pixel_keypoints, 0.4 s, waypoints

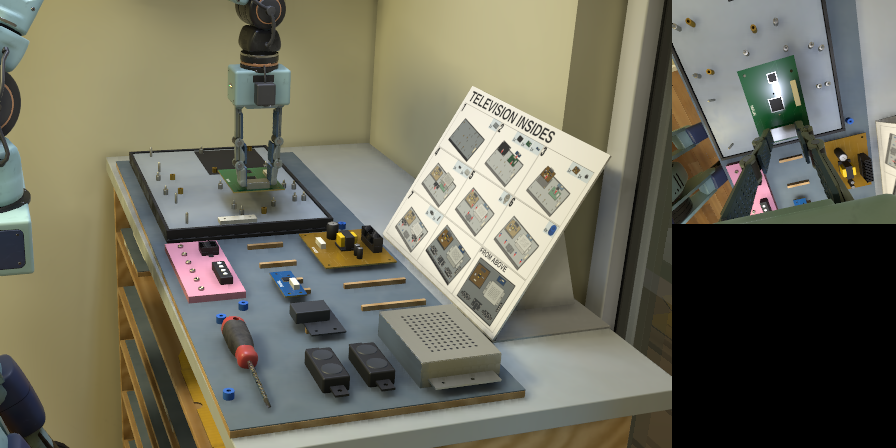R -136 -89 1747, -5 94 34, 95 -7 31, 39. Base. Camera 644, 4 -94 -35

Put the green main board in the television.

R417329527402429527430427526
